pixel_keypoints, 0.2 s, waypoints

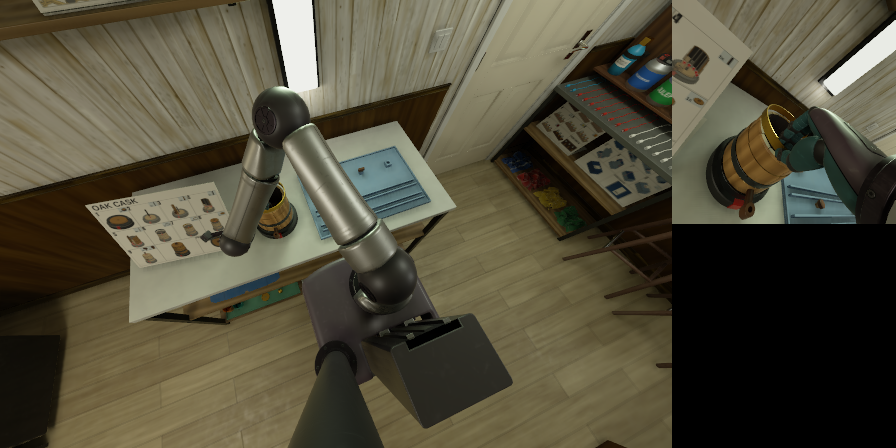R -286 -47 808, 4 8 100, -12 -99 8, 0, tips 15 41 124, 20 56 126, 4 52 125, -13 51 122, -27 50 109. Base. Camera 918, 0 -43 -90

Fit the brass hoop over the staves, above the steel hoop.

R405473504421484503420476503t498514495i500487495m500498499r501494497l500500500
